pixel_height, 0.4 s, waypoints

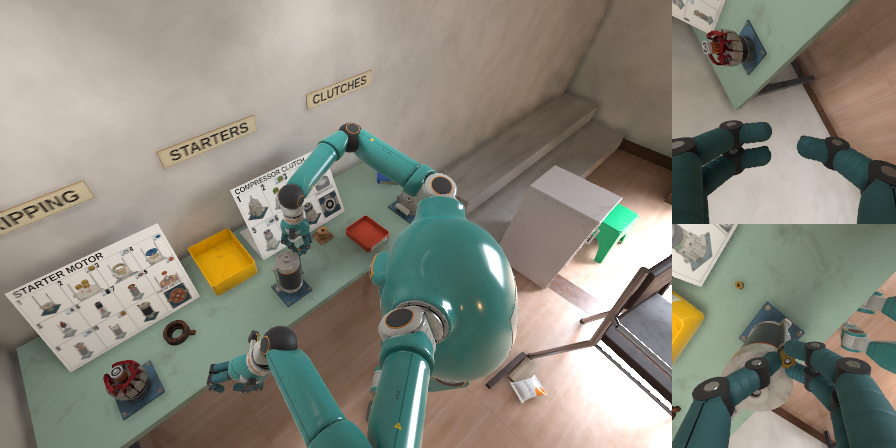R -127 893 718, 0 100 0, 99 0 -13, 1, tips 0 -10 145, 12 8 146, -12 8 147. L -253 845 268, -60 79 -9, 80 60 0, 20, tips 0 19 130, 12 -18 131, -12 -18 131. Base. Camera 1087, 0 73 68, 100 0 0

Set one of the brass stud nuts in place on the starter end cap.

R297247194500599500499t500512495i500490496m500491497 L227386242t500500500i500499500m500500500 B500500500
